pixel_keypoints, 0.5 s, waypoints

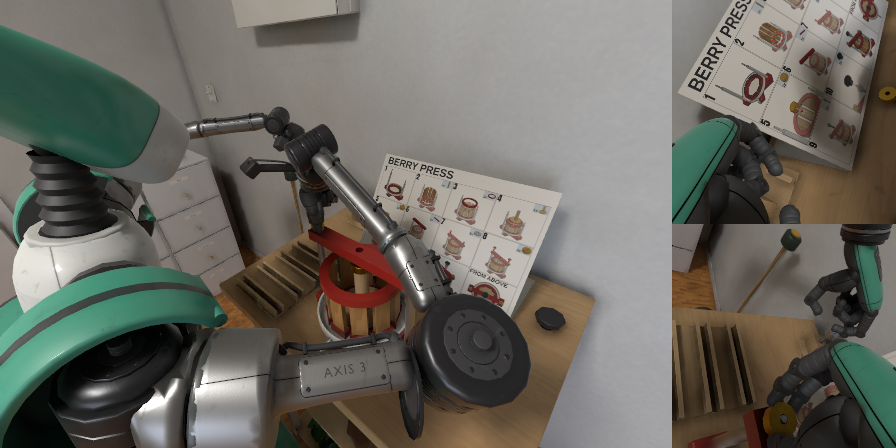R -43 -4 653, 9 84 54, -8 -54 84, 19, tips 10 28 124, 25 61 125, 4 63 125, -10 43 56, -22 42 51. L -22 -90 836, 9 84 54, -100 7 5, 16, tips 17 -25 107, 17 -68 108, 6 -44 74, -10 -40 66, -22 -39 59. Base. Camera 580, -10 -83 -54

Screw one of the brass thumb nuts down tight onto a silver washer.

R472418502480505495479487509t500493499i499507500m500507500r500499501l500499501 L486386500t500500500i500500500m500500500r500500499l500500500 B500500500
